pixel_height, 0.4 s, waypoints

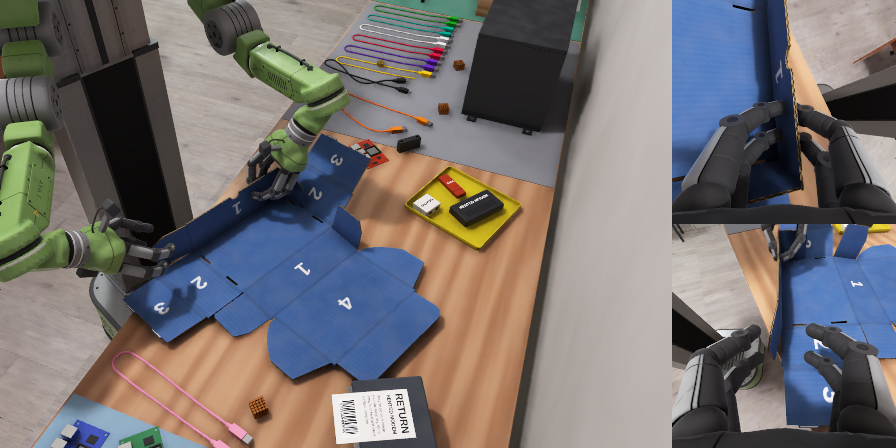R -307 809 714, 55 60 58, 72 0 -69, 49, tips 19 -33 147, 18 33 146, -18 32 147, -18 -33 147. L -135 844 903, -53 83 -17, -63 -25 74, 0, tips 19 8 146, 18 -5 145, -18 -7 145, -18 6 146. Base. Camera 891, 2 72 69, 100 -3 0

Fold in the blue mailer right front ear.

R167262032512500488501t500500500i500500500m500500500r500500500 L258192043501500501500t500470481i500536474m500538473r500462472 B500500500
